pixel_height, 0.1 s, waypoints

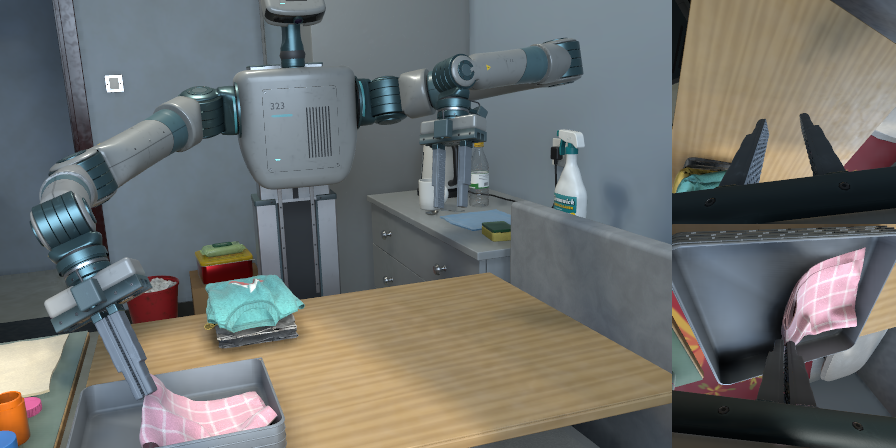R -281 391 768, 43 83 -34, 90 -41 15, 2. L 215 251 1223, -9 95 -29, 74 -13 -66, 43. Base. Camera 478, -1 23 97, 100 5 0

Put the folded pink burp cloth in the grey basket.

R124407059502495501498 L450201226 B500500500
